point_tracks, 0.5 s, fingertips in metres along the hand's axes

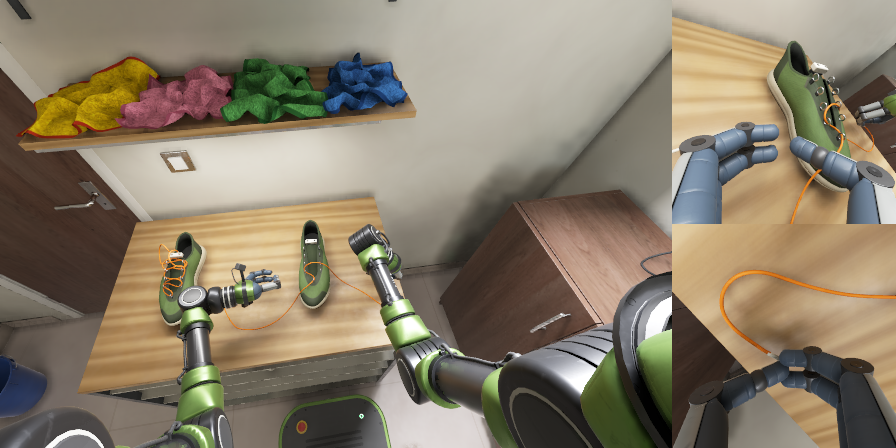R 159 180 960, 4 52 85, -95 -24 19, 0, tips 0 -4 128, 12 4 130, -12 3 130. L -194 164 892, 55 -24 80, 83 5 -55, 10, tips 0 14 129, 12 -13 131, -12 -13 131. Base. Camera 1785, 0 -60 -80
0: (385.6, 261.6, 0.858)
1: (384.5, 276.5, 0.958)
2: (378.8, 274.9, 0.962)
3 thumb: (0.000, -0.004, 0.128)
4 index: (0.012, 0.004, 0.130)
5 middle: (-0.012, 0.003, 0.130)
10: (243.3, 291.2, 0.796)
11: (277.3, 275.4, 0.884)
12: (270.5, 274.0, 0.900)
13 thumb: (0.000, 0.014, 0.129)
14 index: (0.012, -0.013, 0.131)
15 middle: (-0.012, -0.013, 0.131)
base: (0.000, 0.000, 0.000)

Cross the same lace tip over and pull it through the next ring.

0: (353.1, 253.8, 0.896)
1: (354.1, 270.2, 0.994)
2: (348.7, 272.1, 0.990)
3 thumb: (0.000, -0.003, 0.127)
4 index: (0.012, 0.002, 0.129)
5 middle: (-0.012, 0.001, 0.129)
10: (243.1, 291.4, 0.795)
11: (277.2, 275.6, 0.883)
12: (270.4, 274.1, 0.900)
15 middle: (-0.012, -0.013, 0.130)
